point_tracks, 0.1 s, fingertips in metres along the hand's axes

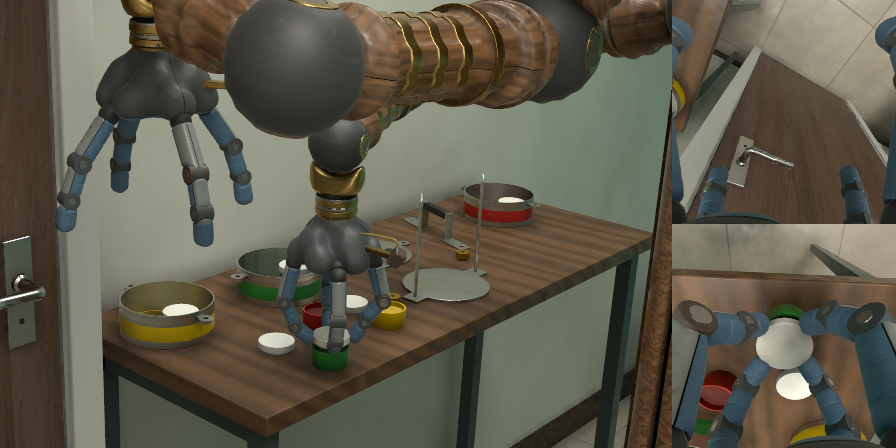R -6 156 1622, -3 95 32, -99 0 -10, 46, tips 0 -32 178, 33 0 178, 0 34 178, -33 0 178. L -203 -23 1280, -4 95 31, 56 28 -78, 195, tips 0 110 179, 110 0 179, 0 -110 179, -110 0 179. Camera 711, 4 -95 -32
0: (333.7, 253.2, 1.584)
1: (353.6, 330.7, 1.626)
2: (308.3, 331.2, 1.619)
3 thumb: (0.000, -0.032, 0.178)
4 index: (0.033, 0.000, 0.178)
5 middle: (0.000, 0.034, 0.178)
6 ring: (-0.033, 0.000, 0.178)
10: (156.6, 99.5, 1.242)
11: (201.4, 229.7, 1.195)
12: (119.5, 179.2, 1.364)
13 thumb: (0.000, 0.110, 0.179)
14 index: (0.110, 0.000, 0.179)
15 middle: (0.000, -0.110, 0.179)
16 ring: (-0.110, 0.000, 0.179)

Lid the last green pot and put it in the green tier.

0: (333.7, 258.7, 1.587)
1: (348.4, 335.9, 1.628)
2: (313.2, 336.3, 1.622)
3 thumb: (0.000, -0.004, 0.162)
4 index: (-0.005, 0.001, 0.154)
5 middle: (0.000, -0.007, 0.153)
6 ring: (0.005, 0.000, 0.154)
10: (156.8, 99.5, 1.242)
11: (201.6, 229.7, 1.195)
12: (119.6, 179.2, 1.364)
